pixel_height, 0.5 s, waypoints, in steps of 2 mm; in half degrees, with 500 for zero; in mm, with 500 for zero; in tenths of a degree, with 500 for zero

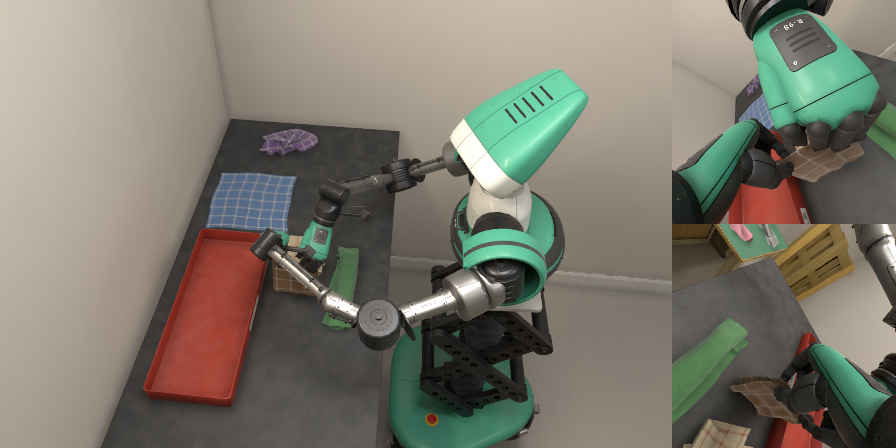R -71 1245 990, -34 94 8, -12 4 -99, 0, tips 15 39 124, 16 55 125, 7 45 65, -10 42 58, -21 41 52. L -155 1244 1004, -8 100 2, -12 1 -99, 0, tips 16 -40 124, 17 -56 125, 7 -45 63, -10 -43 56, -22 -42 51. Base. Camera 2229, 0 74 68, 100 0 0

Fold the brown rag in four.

R309281474506500499500t501504499i501496499m500500500r500500499l500501500 L278277474507500500500t501488496i502513495m500500500r500500500l500500501 B500500500
